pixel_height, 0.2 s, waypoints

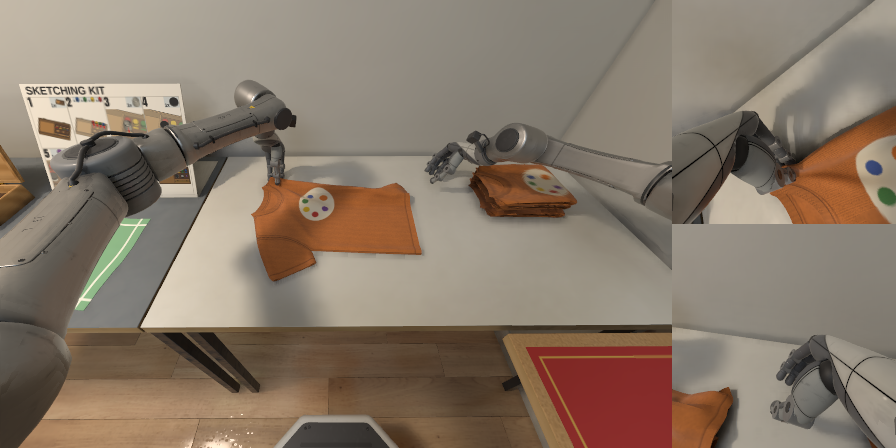R 286 452 634, -53 85 5, 9 0 100, 31, tips 15 28 134, 25 74 135, 6 76 135, -11 75 131. L -176 473 639, 0 89 -45, 0 -45 -89, 2, tips 16 -38 135, 25 -55 136, 6 -57 135, -11 -57 131. Base. Head 0 46. Camera 500, 0 72 69, 100 0 0

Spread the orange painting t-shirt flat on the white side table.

R431173052500500500497t500504500i499497500m500499500r500500500 L277178030501500500527t498511499i500480501m500485500r500486500 B499500500
